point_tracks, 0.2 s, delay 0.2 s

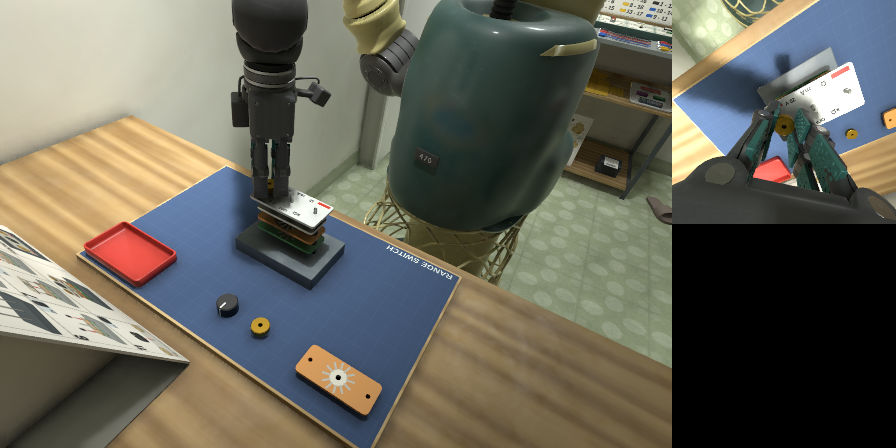R -99 -66 601, -11 75 65, 21 66 -72, 22. Camera 1291, 10 -75 -65
0: (268.9, 102.7, 0.523)
1: (267.6, 170.8, 0.617)
2: (270.1, 186.9, 0.586)

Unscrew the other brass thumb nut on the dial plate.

0: (267.5, 102.0, 0.523)
1: (262.7, 176.0, 0.604)
2: (274.4, 180.2, 0.598)
